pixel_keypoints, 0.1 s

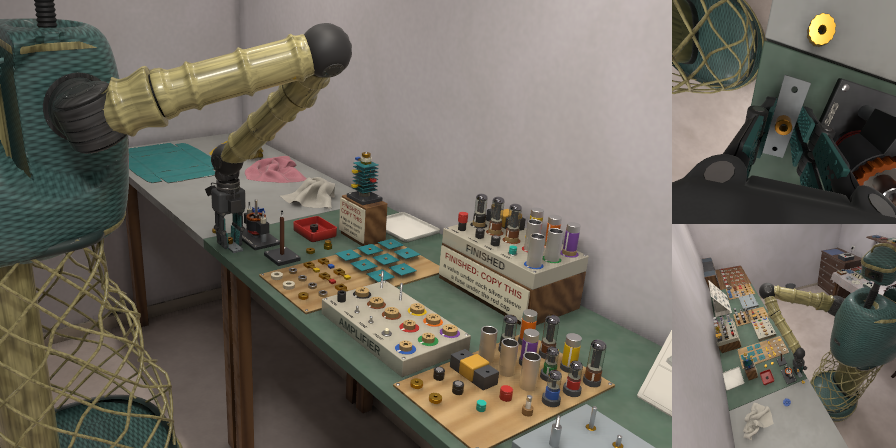R -298 41 1979, -3 93 38, 83 -18 52, 29. Base. Camera 819, 2 -92 -38

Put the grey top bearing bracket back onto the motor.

R392457499387520500399516497 B500500500
